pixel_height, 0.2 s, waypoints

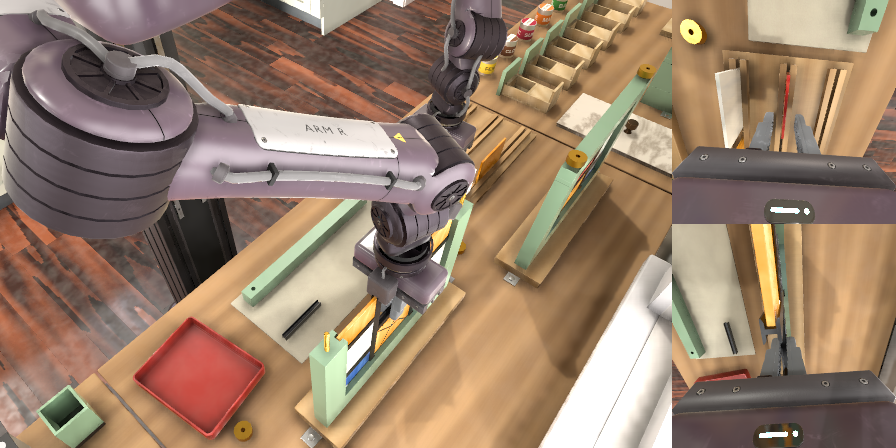R 80 613 352, 0 100 0, 76 0 -65, 8. L 198 701 717, 0 100 0, -76 0 65, 28. Base. Camera 766, 0 77 63, 100 0 0

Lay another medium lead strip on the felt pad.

R393291191500499500492 L442155093500500500500 B500500500
